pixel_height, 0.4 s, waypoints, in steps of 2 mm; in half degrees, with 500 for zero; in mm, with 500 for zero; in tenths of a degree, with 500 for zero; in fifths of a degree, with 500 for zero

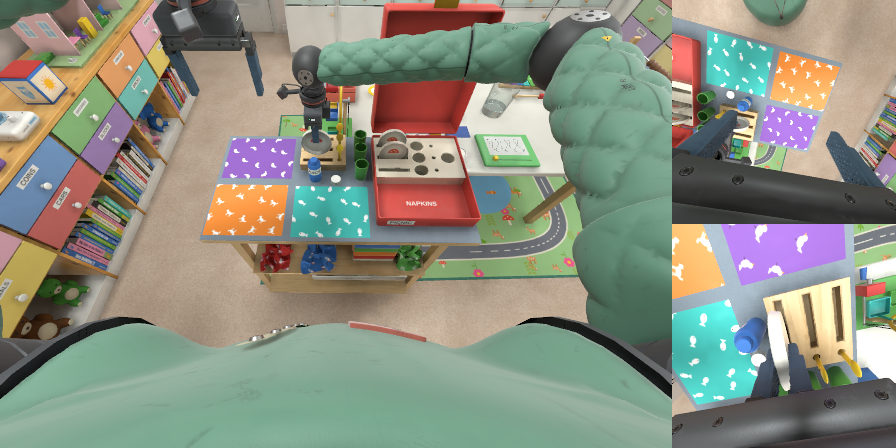R -60 560 622, 0 100 0, 1 0 100, 12. L -200 289 447, 0 100 0, -100 0 0, 110. Base. Head 0 60. Camera 1451, 0 87 49, 100 0 0

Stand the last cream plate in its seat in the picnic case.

R324120477499500500497 L225086581500500500500 B500499500
